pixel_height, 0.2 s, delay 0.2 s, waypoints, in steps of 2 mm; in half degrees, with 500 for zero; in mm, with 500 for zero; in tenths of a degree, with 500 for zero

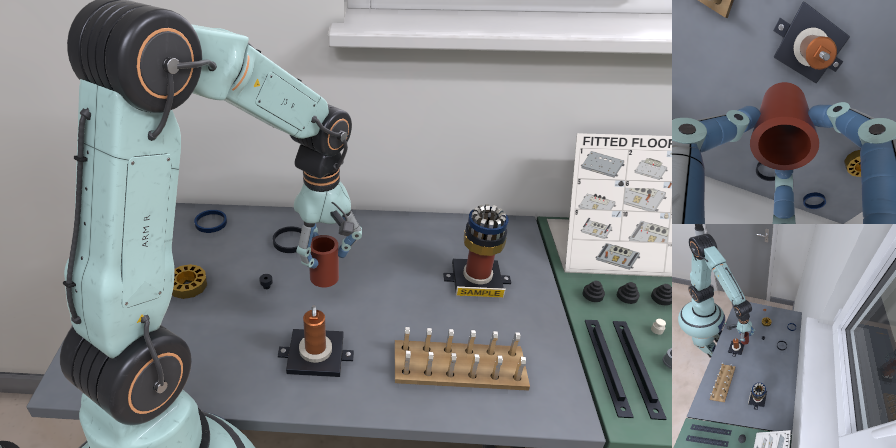R -27 692 805, 0 100 1, -100 0 6, 48, tips 0 -31 146, 28 16 146, -27 16 146. Base. Camera 1755, 0 62 79, 100 1 0

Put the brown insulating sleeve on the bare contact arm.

R312267539499500500486t500515495i482488492m518491492 B500500500
